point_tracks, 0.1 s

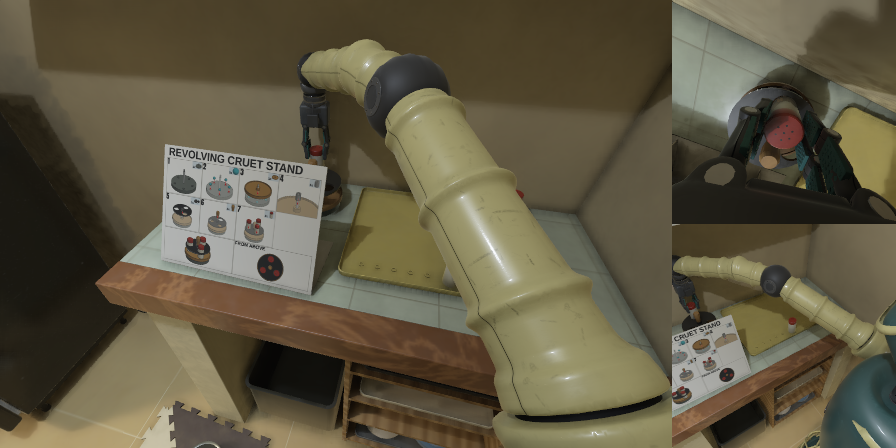R -60 -230 962, 0 77 63, 99 7 -9, 42. Base. Camera 595, 0 -77 -64
0: (314.2, 111.3, 0.886)
1: (306.1, 149.2, 0.965)
2: (325.6, 150.2, 0.959)
base: (0.000, 0.000, 0.000)

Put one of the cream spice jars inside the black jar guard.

0: (314.4, 115.0, 0.892)
1: (308.0, 152.4, 0.970)
2: (324.1, 153.3, 0.966)
